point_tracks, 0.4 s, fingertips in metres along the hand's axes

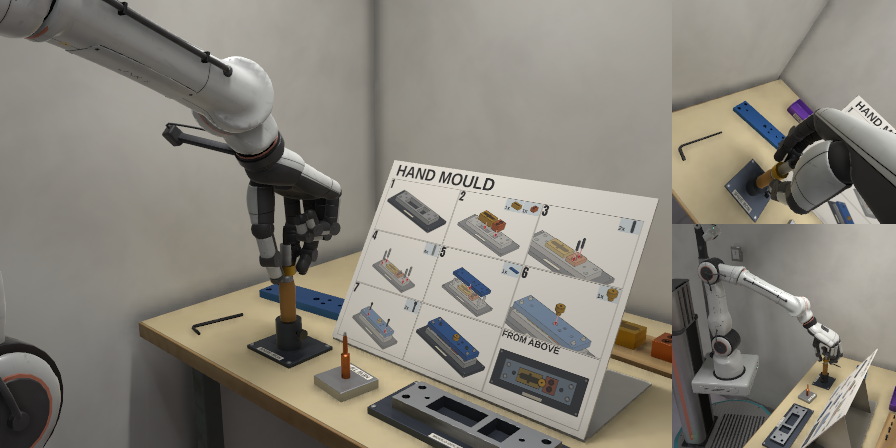R -74 60 1031, 2 96 27, 50 -24 83, 30, tips 21 41 176, 33 92 178, 9 92 178, -14 57 94, -30 56 84. Base. Camera 466, -2 -96 -26
0: (282.4, 184.4, 0.999)
1: (275.8, 268.5, 1.011)
2: (294.5, 258.8, 1.052)
3 thumb: (0.021, 0.041, 0.176)
4 index: (0.033, 0.092, 0.178)
5 middle: (0.009, 0.092, 0.178)
6 ring: (-0.014, 0.057, 0.094)
7 little: (-0.030, 0.056, 0.084)
base: (0.000, 0.000, 0.000)

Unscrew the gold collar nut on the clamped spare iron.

0: (281.5, 184.3, 0.999)
1: (271.6, 267.4, 1.016)
2: (298.6, 259.7, 1.047)
6 ring: (-0.014, 0.058, 0.094)
7 little: (-0.031, 0.056, 0.084)
